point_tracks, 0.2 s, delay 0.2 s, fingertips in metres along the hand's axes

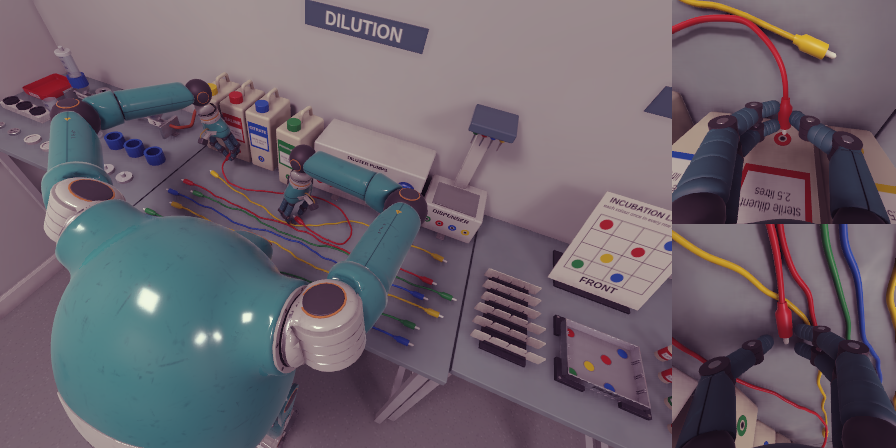R -127 -30 1015, -19 58 79, -73 46 -51, 23, tips 0 -20 145, 12 20 146, -12 19 147. L -365 -239 1110, 10 56 82, -92 -27 30, 8, tips 0 14 144, 12 -12 146, -12 -11 146. Base. Camera 784, 8 -64 -76
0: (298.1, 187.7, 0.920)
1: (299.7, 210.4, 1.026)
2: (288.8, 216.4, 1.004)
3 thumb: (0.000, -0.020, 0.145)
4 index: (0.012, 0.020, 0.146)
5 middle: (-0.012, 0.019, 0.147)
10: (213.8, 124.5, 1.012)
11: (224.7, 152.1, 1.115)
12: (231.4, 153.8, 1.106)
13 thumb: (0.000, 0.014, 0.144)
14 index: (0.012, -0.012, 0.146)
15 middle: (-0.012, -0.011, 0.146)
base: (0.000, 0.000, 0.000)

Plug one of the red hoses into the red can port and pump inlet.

0: (300.7, 190.4, 0.915)
1: (302.1, 212.9, 1.021)
2: (291.1, 219.1, 0.999)
3 thumb: (0.000, -0.021, 0.145)
5 middle: (-0.012, 0.019, 0.146)
10: (213.8, 124.5, 1.012)
11: (225.7, 152.3, 1.113)
12: (230.4, 153.6, 1.107)
13 thumb: (0.000, -0.015, 0.127)
14 index: (0.012, 0.013, 0.133)
15 middle: (-0.012, 0.012, 0.134)
